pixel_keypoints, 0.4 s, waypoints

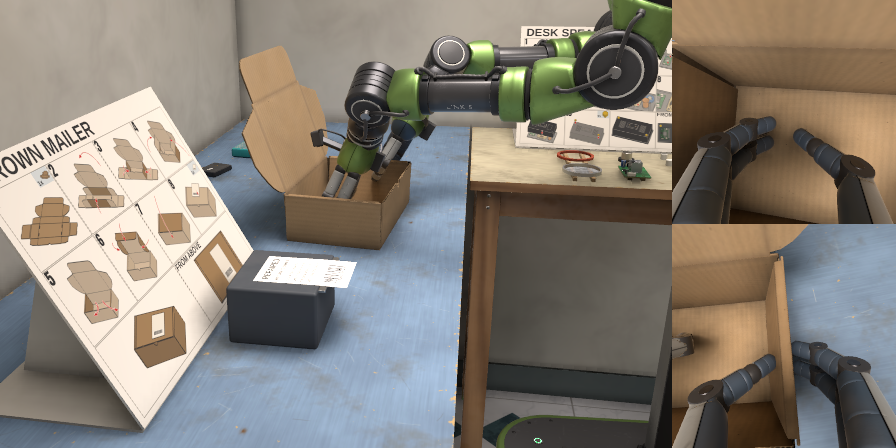R 80 -95 1374, -45 78 43, 28 -34 90, 14, tips 0 -16 141, 12 15 145, -12 15 146. L -4 -13 1251, -36 88 31, 28 -21 94, 19, tips 0 19 145, 12 -17 147, -12 -18 147. Base. Camera 1252, -1 -94 -35

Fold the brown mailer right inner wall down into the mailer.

R572355492539440498544428501t500499500i500502500m500502500 L523400505504492511493501496t500520504i500500500m500500500 B500500500
